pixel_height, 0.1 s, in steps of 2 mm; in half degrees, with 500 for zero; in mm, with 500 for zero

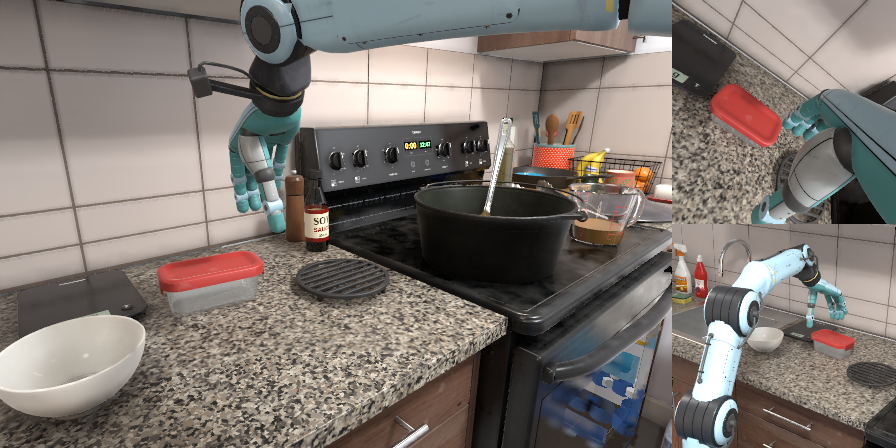R -111 140 568, 6 100 4, -50 0 87, 108, tips 18 -7 148, 25 119 149, 5 119 149, -15 119 145, -33 119 124. Camera 1234, 0 27 96, 100 1 0

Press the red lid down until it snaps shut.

R264207549500500499499t500500500i500500500m500500500r500500500l500500500
